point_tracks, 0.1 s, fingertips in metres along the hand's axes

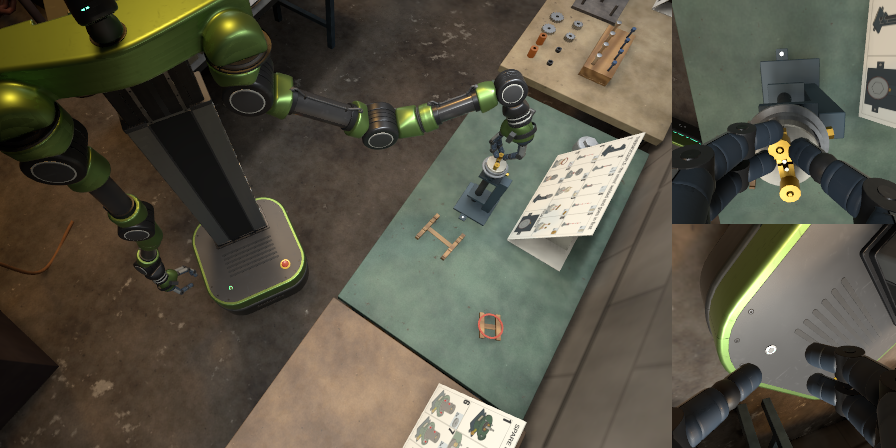R -612 236 1698, 49 10 87, 21 -98 -1, 29, tips 0 -24 145, 12 23 147, -12 23 146. L 496 -208 1192, 3 40 91, 72 62 -30, 5, tips 0 12 145, 12 -9 147, -12 -12 146. Base. Camera 2042, -2 -40 -92
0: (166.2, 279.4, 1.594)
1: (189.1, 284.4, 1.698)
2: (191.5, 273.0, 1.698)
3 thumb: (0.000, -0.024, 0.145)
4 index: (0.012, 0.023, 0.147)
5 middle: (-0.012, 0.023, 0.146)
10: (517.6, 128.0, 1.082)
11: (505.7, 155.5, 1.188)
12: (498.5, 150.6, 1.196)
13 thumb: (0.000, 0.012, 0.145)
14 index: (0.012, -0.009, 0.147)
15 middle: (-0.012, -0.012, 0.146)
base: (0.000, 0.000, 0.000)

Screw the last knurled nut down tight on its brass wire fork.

0: (166.2, 279.5, 1.594)
1: (189.1, 284.3, 1.698)
2: (191.5, 273.1, 1.698)
4 index: (0.012, 0.023, 0.146)
10: (517.3, 127.4, 1.081)
11: (503.5, 156.0, 1.186)
12: (500.4, 150.6, 1.194)
13 thumb: (0.000, 0.006, 0.143)
14 index: (0.012, -0.003, 0.144)
15 middle: (-0.012, -0.009, 0.146)
